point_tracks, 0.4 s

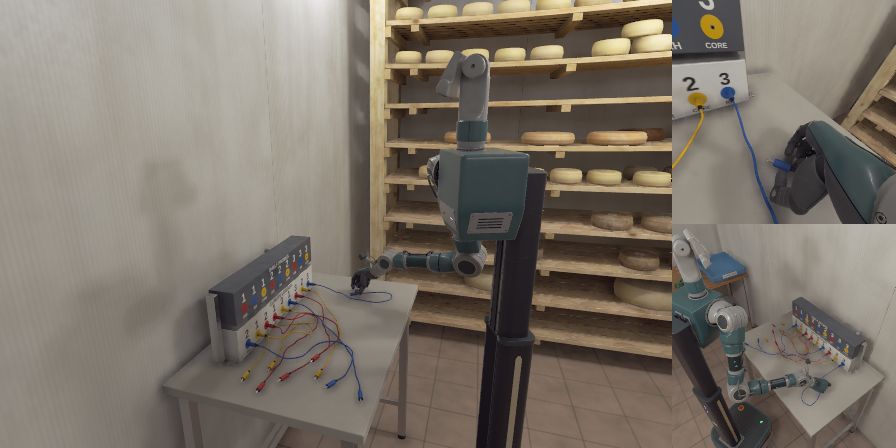R 76 284 1647, -43 90 10, -31 -25 92, 13, tips 17 27 106, 17 67 108, 6 43 74, -10 40 66, -22 39 60. Base. Camera 733, -2 -96 -27
0: (365.8, 265.5, 1.635)
1: (354.6, 292.6, 1.632)
2: (351.9, 289.4, 1.662)
3: (0.017, 0.027, 0.106)
4: (0.017, 0.067, 0.108)
5: (0.006, 0.043, 0.074)
6: (-0.010, 0.040, 0.066)
7: (-0.022, 0.039, 0.060)
base: (0.000, 0.000, 0.000)

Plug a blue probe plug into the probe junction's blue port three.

0: (365.6, 266.9, 1.640)
1: (354.4, 293.9, 1.637)
2: (351.7, 290.6, 1.668)
7: (-0.021, 0.039, 0.060)
